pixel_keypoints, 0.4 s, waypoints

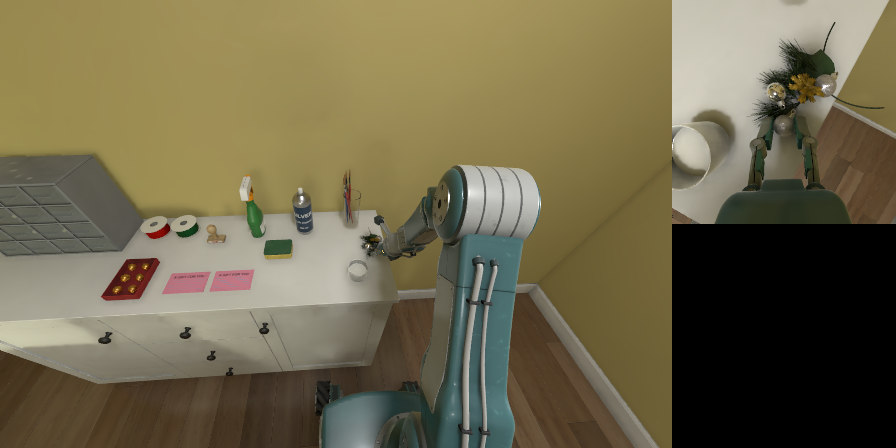R 144 96 840, -31 28 91, 83 -39 40, 22. Base. Head 0 45. Camera 746, 0 -71 -70

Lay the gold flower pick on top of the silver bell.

R558529499536542502543537497
